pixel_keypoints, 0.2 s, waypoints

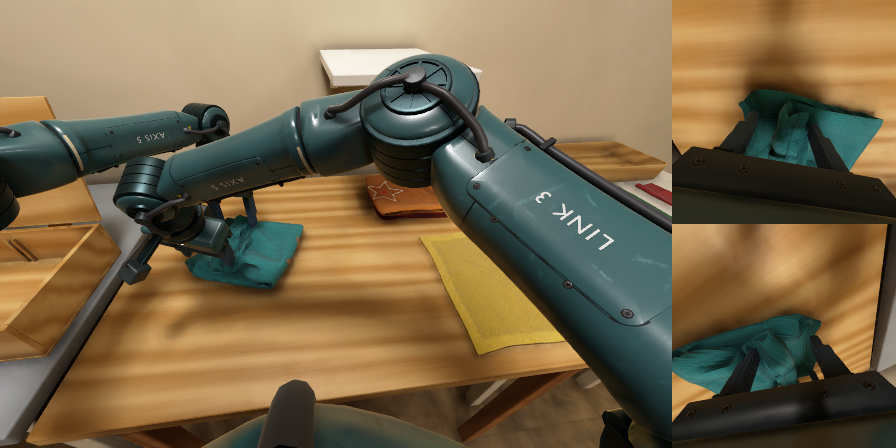R -240 58 486, -11 47 87, -97 -23 0, 70. L -224 -10 576, 2 80 60, 99 8 -14, 70. Base. Head -8 40. Camera 1187, 0 -76 -64

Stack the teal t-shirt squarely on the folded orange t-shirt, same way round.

R348499503396552503349535501 L386422503420497504383493502 B500500500 E500501
